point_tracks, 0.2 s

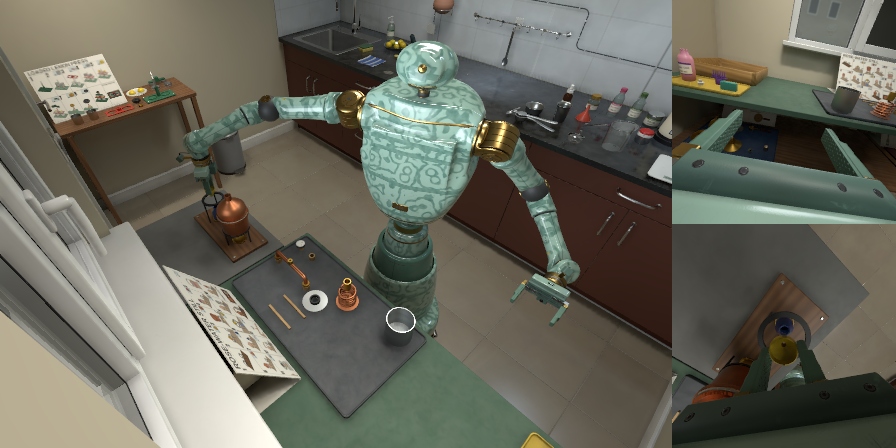R -502 -141 1446, 0 73 69, -7 -68 73, 36. L 603 263 1115, -72 54 -44, -68 -45 57, 110. Base. Camera 1058, -2 -72 -69
0: (201.4, 162.1, 1.364)
1: (207.6, 191.9, 1.426)
2: (210.1, 183.3, 1.467)
10: (549.9, 285.1, 1.167)
11: (511.3, 296.9, 1.152)
12: (553.5, 321.9, 1.078)
base: (0.000, 0.000, 0.000)

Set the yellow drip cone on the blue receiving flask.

0: (203.6, 168.8, 1.383)
1: (209.8, 197.6, 1.447)
2: (212.1, 189.3, 1.485)
10: (549.9, 285.1, 1.167)
11: (511.3, 296.9, 1.152)
12: (553.5, 322.0, 1.078)
